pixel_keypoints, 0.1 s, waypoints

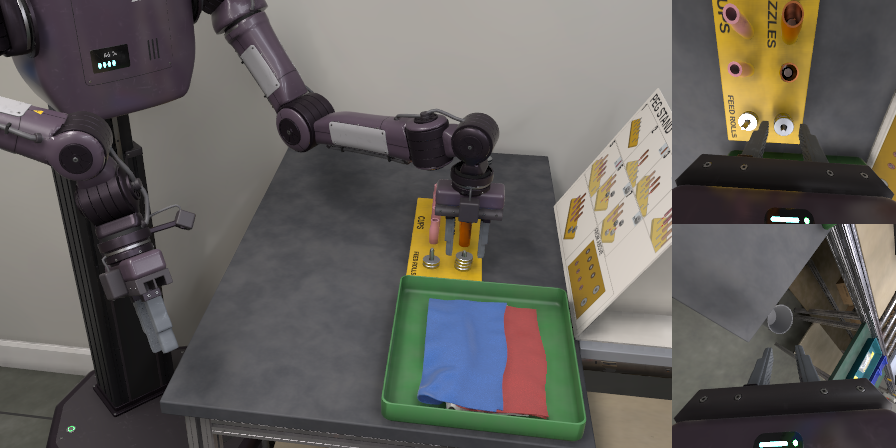R -231 157 1036, 33 94 7, 52 -12 -84, 31. L 224 42 1346, 1 86 51, 98 8 -16, 43. Base. Camera 1604, -1 -86 -51

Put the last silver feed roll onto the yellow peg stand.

R296549501321674500334675500 L634430494646525494609520494 B500500500
